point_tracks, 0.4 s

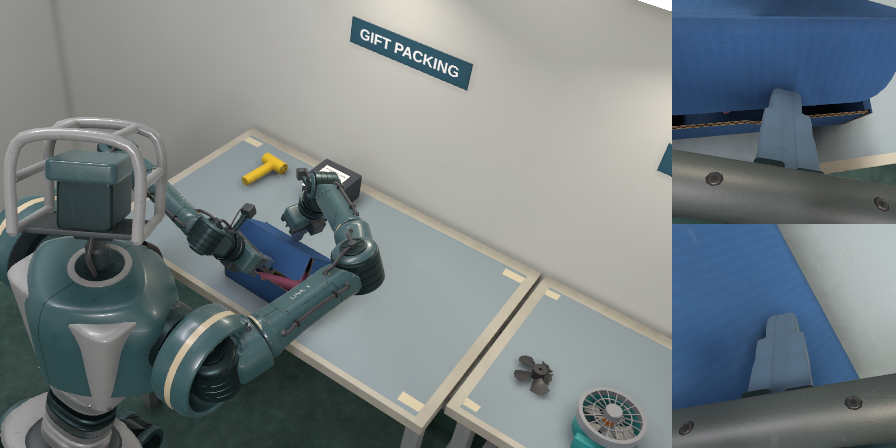R -89 26 1785, -30 51 81, 81 -32 50, 0. L -153 83 1701, 50 28 82, 61 56 -56, 0. Base. Camera 1312, 9 -76 -65
0: (310.9, 207.1, 1.688)
1: (293.1, 235.5, 1.780)
2: (300.2, 232.8, 1.790)
10: (232.5, 246.8, 1.603)
11: (268.3, 263.1, 1.695)
12: (263.3, 257.8, 1.707)
base: (0.000, 0.000, 0.000)

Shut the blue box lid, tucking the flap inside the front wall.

0: (309.1, 211.6, 1.690)
1: (291.3, 240.0, 1.782)
2: (298.6, 237.2, 1.792)
10: (234.0, 253.9, 1.620)
11: (269.3, 269.7, 1.713)
12: (264.3, 264.3, 1.724)
